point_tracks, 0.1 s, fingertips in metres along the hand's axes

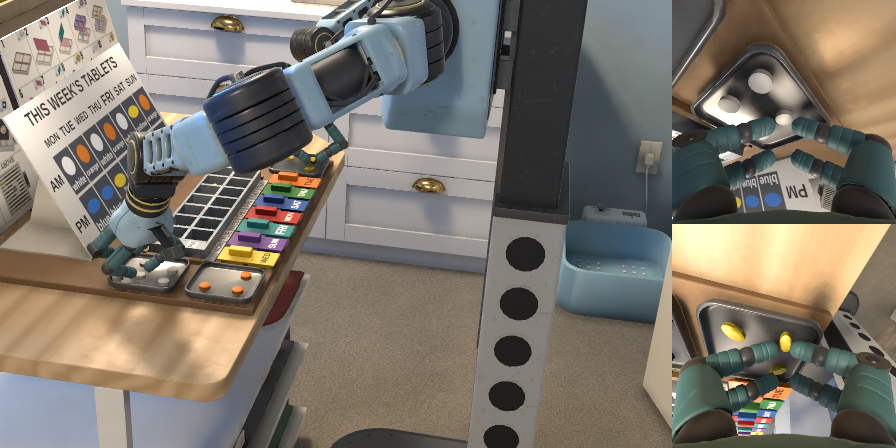R -43 -106 1823, -1 99 17, 100 0 8, 9, tips 19 -13 109, 19 13 109, -19 13 109, -19 -13 109. L -298 64 1437, -29 69 66, -75 26 -60, 13, tips 19 14 109, 19 -15 109, -19 -16 109, -19 14 109. Base. Camera 1492, 3 -90 -43
0: (312.3, 100.1, 1.803)
1: (303.7, 165.4, 1.822)
2: (319.6, 165.5, 1.824)
3 thumb: (0.019, -0.013, 0.109)
4 index: (0.019, 0.013, 0.109)
5 middle: (-0.019, 0.013, 0.109)
6 ring: (-0.019, -0.013, 0.109)
10: (144.1, 209.6, 1.357)
11: (120.8, 270.5, 1.427)
12: (140.8, 263.8, 1.447)
13 thumb: (0.019, 0.014, 0.109)
14 index: (0.019, -0.015, 0.109)
15 middle: (-0.019, -0.016, 0.109)
16 ring: (-0.019, 0.014, 0.109)
base: (0.000, 0.000, 0.000)

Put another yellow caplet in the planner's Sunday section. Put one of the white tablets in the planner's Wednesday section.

0: (311.8, 99.9, 1.802)
1: (305.4, 165.2, 1.821)
2: (316.8, 165.3, 1.823)
3 thumb: (0.019, -0.008, 0.109)
4 index: (0.019, 0.008, 0.109)
5 middle: (-0.019, 0.008, 0.109)
6 ring: (-0.019, -0.008, 0.109)
10: (143.9, 209.5, 1.356)
11: (123.2, 269.6, 1.428)
12: (138.1, 264.7, 1.443)
13 thumb: (0.019, 0.009, 0.109)
14 index: (0.019, -0.010, 0.109)
15 middle: (-0.019, -0.012, 0.109)
16 ring: (-0.019, 0.009, 0.109)
